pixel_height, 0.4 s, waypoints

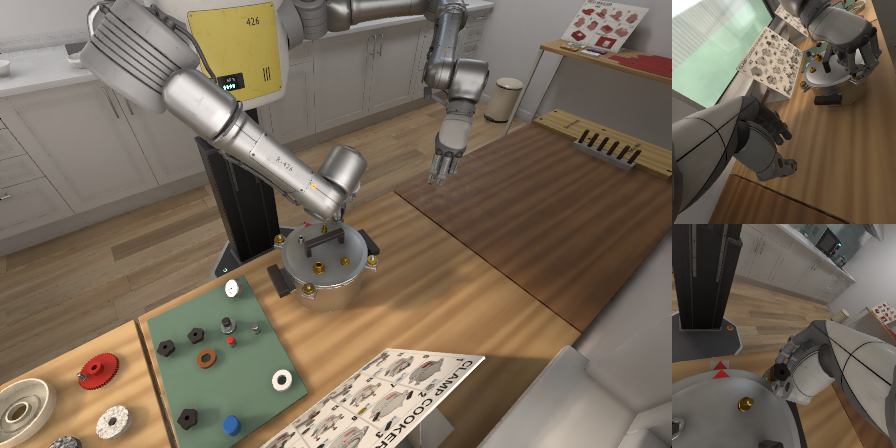R 17 546 594, -1 100 -1, 14 1 99, 24, tips 15 30 134, 27 71 135, 6 70 134, -11 44 63. L 267 471 654, 0 100 0, 30 0 96, 32, tips 15 -27 135, 26 -74 136, 7 -75 136, -11 -43 71. Base. Camera 703, 1 71 71, 100 -2 0

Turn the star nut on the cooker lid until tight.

R337209157501591499486t503532488i497485495m500486494r500502497 L435173232500500500499t500500500m500500500r500500500 B500500500
